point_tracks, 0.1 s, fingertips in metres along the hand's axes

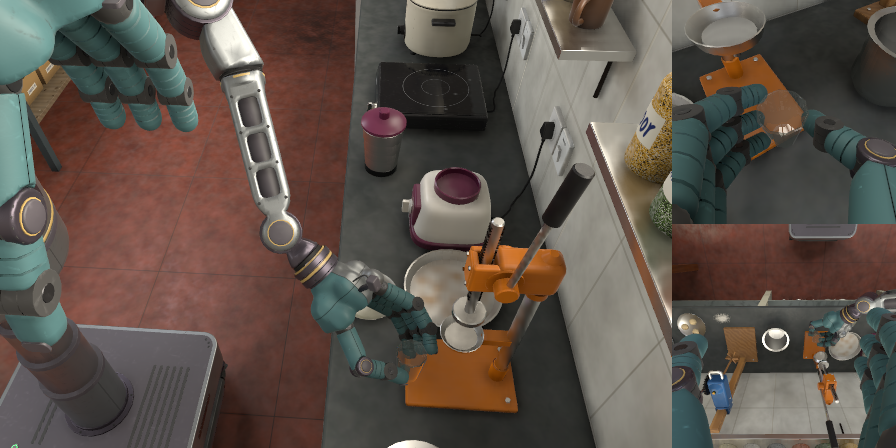R -194 -27 431, 1 66 75, 7 -75 66, 202, tips 0 -119 232, 37 116 235, 0 116 235, -37 116 235. L 138 262 1022, 70 71 9, -57 63 -53, 47, tips 0 37 232, 37 -33 235, 0 -38 235, -37 -32 235. Camera 1024, -1 -66 -75
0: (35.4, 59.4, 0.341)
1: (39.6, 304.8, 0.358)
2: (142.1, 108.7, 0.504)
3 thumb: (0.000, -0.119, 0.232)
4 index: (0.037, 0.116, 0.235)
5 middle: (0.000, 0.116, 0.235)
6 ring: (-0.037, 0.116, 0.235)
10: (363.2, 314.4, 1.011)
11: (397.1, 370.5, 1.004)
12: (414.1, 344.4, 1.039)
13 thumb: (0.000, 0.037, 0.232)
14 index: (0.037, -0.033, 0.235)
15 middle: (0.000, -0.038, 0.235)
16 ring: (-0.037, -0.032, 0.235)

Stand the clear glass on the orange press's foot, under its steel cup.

0: (35.4, 59.6, 0.341)
1: (39.6, 305.0, 0.358)
2: (142.1, 108.9, 0.504)
10: (362.7, 314.1, 1.011)
11: (398.8, 366.9, 1.008)
12: (412.0, 346.6, 1.036)
13 thumb: (0.000, 0.028, 0.230)
14 index: (0.037, -0.028, 0.234)
15 middle: (0.000, -0.034, 0.234)
16 ring: (-0.037, -0.027, 0.233)
